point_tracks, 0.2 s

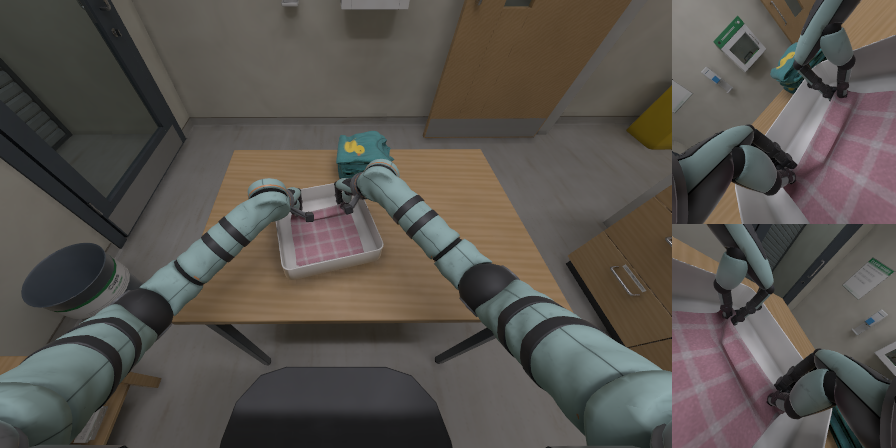R 18 -58 723, -7 56 82, -54 -71 44, 0, tips 16 33 104, 18 46 107, 5 43 104. L -107 -33 704, 4 54 84, -8 84 -53, 0, tips 10 -36 103, 18 -44 106, 2 -47 104. Base. Head 0 48. Camera 1401, 0 -60 -80
0: (345.5, 172.5, 0.624)
1: (343.2, 205.2, 0.718)
2: (339.3, 200.5, 0.727)
3: (0.016, 0.033, 0.104)
4: (0.018, 0.046, 0.107)
5: (0.005, 0.043, 0.104)
10: (288.3, 182.5, 0.603)
11: (296.1, 214.2, 0.699)
12: (297.2, 208.4, 0.709)
13: (0.010, -0.036, 0.103)
14: (0.018, -0.044, 0.106)
15: (0.002, -0.047, 0.104)
base: (0.000, 0.000, 0.000)
head: (0.001, 0.836)

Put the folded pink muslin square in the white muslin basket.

0: (345.5, 173.2, 0.629)
1: (343.4, 205.7, 0.723)
2: (339.5, 201.0, 0.732)
3: (0.018, 0.066, 0.084)
4: (0.015, 0.018, 0.091)
5: (0.004, 0.035, 0.099)
10: (288.5, 183.3, 0.608)
11: (296.3, 215.0, 0.703)
12: (297.4, 209.2, 0.714)
13: (0.018, -0.067, 0.084)
14: (0.015, -0.019, 0.092)
15: (0.004, -0.038, 0.099)
